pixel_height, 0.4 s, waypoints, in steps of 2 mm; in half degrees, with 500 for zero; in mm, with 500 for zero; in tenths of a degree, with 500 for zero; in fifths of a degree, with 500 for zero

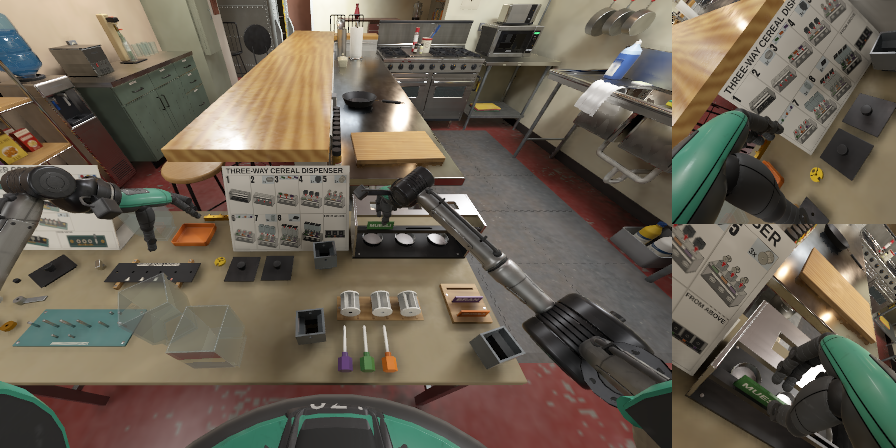R 139 458 476, 3 100 3, -4 -3 100, 17, tips 15 31 124, 24 63 125, 7 62 125, -10 40 66, -22 39 59. L -386 392 367, -1 100 1, -43 0 -90, 96, tips 15 12 123, 21 -106 124, 4 -106 125, -13 -107 122, -28 -104 102. Base. Head 0 45. Camera 1458, 0 71 70, 100 0 0

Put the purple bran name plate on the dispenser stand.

R411228502499501501503t500498500i500502500m500502500r500500500l500500500 L174228533 B500500500 E500500
